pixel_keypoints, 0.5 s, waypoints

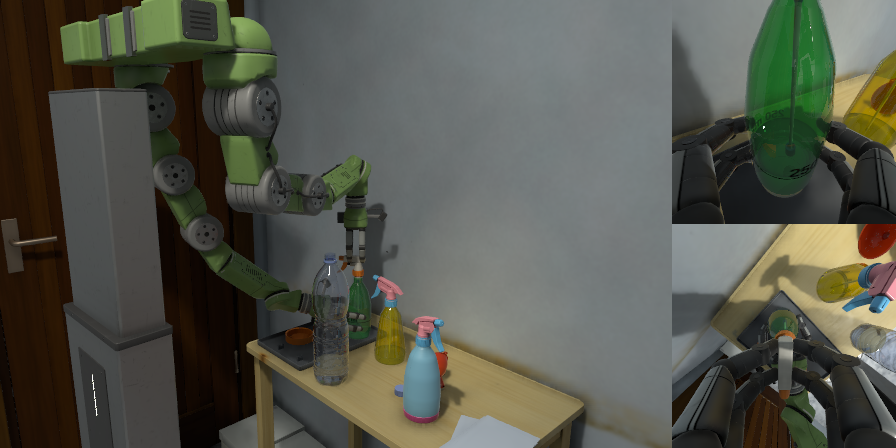R 59 97 1526, 2 98 20, -6 20 -98, 9, tips 19 -10 146, 18 15 146, -18 13 145, -18 -12 145. L 66 279 1568, 95 26 14, 9 22 -97, 66, tips 18 43 146, 18 -39 142, -18 -40 140, -18 44 146. Base. Camera 681, -1 -98 -22

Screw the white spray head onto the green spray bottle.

R519494501519552499519555505t499528483i499462477m500465478r500535478 L483622500523643504519629496t500476496i500531490m500533490r500462490 B500500500
